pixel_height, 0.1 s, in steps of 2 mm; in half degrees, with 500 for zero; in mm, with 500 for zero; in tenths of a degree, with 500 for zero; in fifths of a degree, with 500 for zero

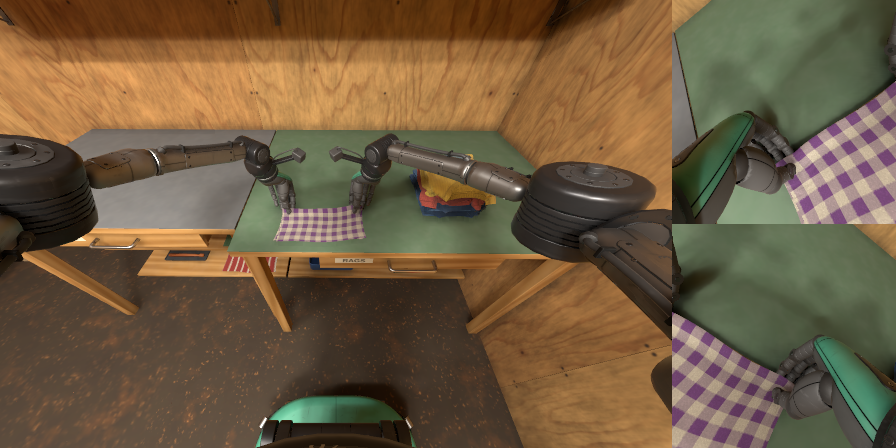R 56 470 499, -14 94 -31, -6 31 95, 9, tips 15 36 123, 21 60 125, 4 59 124, -13 62 123, -29 64 111. L -142 473 499, 13 94 -32, -7 -31 -95, 9, tips 15 -36 124, 21 -59 125, 4 -61 125, -13 -60 122, -28 -62 110. Base. Head 0 40. Camera 1293, 0 74 68, 100 0 0

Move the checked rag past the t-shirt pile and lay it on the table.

R353206412503500500519t500489501i499509501m500507501r500505499l501504499 L289207410504500500519t500511500i500491500m500493500r500493499l500495500 B500500500
